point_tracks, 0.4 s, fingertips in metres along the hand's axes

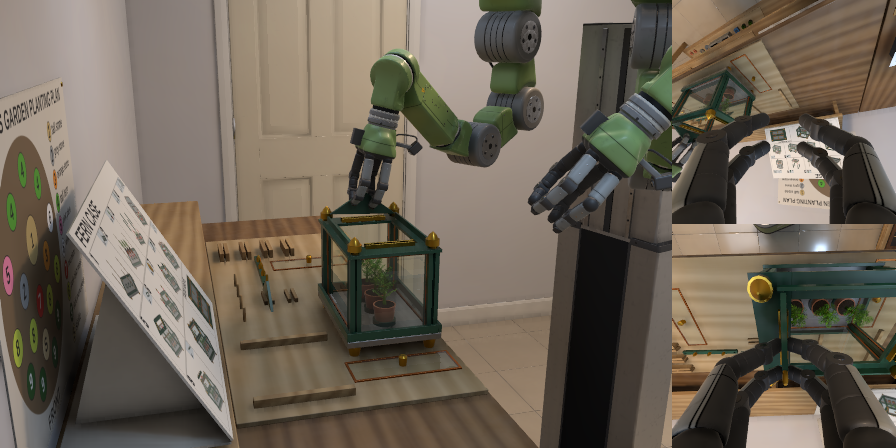R 54 -48 1310, -24 95 19, 23 25 -94, 0, tips 18 -7 146, 18 8 146, -18 8 146, -18 -7 145. L 286 -19 887, -63 71 33, -19 26 -95, 32, tips 19 24 146, 18 -24 146, -18 -24 146, -18 24 147. Base. Camera 550, -1 -96 -27
0: (377.0, 139.7, 1.287)
1: (360.7, 197.8, 1.319)
2: (363.4, 199.9, 1.300)
3 thumb: (0.018, -0.007, 0.146)
4 index: (0.018, 0.008, 0.146)
5 middle: (-0.018, 0.008, 0.146)
6 ring: (-0.018, -0.007, 0.145)
10: (616.9, 142.0, 0.848)
11: (550.6, 213.7, 0.862)
12: (546.2, 204.2, 0.911)
13 thumb: (0.019, 0.024, 0.146)
14 index: (0.018, -0.024, 0.146)
15 middle: (-0.018, -0.024, 0.146)
16 ring: (-0.018, 0.024, 0.147)
base: (0.000, 0.000, 0.000)

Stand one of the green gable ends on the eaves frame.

0: (377.6, 141.9, 1.290)
1: (361.5, 199.9, 1.322)
2: (364.3, 202.0, 1.303)
3 thumb: (0.018, 0.022, 0.127)
4 index: (0.018, -0.032, 0.116)
5 middle: (-0.018, -0.032, 0.116)
6 ring: (-0.018, 0.033, 0.116)
10: (617.0, 142.3, 0.848)
11: (550.7, 213.9, 0.863)
12: (546.3, 204.5, 0.911)
13 thumb: (0.018, 0.024, 0.146)
14 index: (0.018, -0.024, 0.147)
15 middle: (-0.018, -0.024, 0.147)
